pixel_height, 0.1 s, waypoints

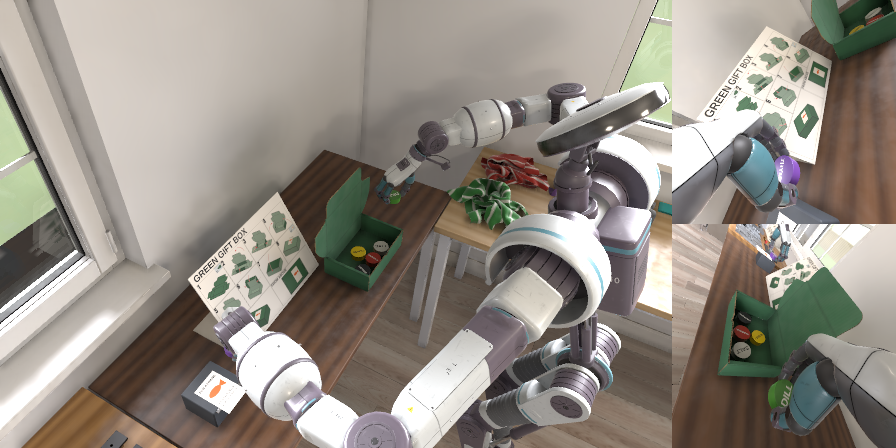R 218 1218 1421, -7 98 18, -90 2 -44, 43, tips 21 25 153, 30 89 155, 5 89 154. L -257 1230 814, -19 98 -4, 23 0 -97, 44, tips 22 -23 153, 30 -88 155, 5 -88 154. Base. Camera 1361, 1 69 72, 100 -1 0

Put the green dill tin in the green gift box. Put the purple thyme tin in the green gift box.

R382210127500508500485t501518497i499488498m500493498 L260333121500498499486t502480496i500512497m500506498 B501500500
